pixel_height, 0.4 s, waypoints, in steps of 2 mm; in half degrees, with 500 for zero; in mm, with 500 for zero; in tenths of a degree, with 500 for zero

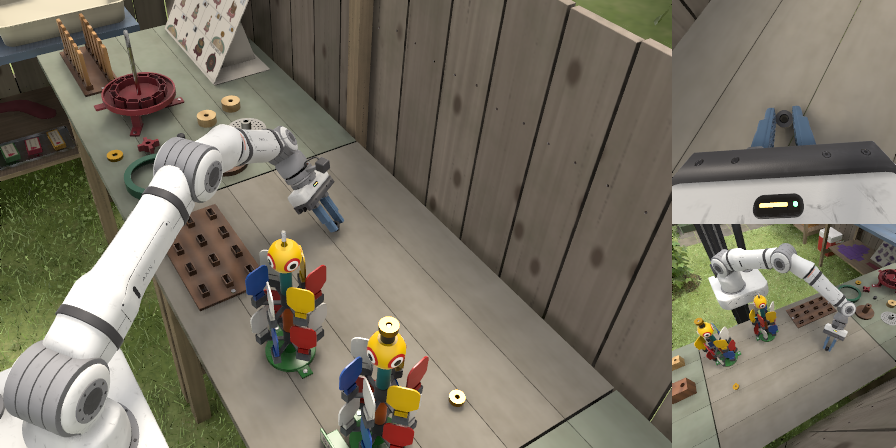R 8 1056 1138, 57 77 -29, -46 1 -89, 21. Base. Camera 1939, 1 68 73, 100 -1 0

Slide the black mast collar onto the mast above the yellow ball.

R325204504500500500479
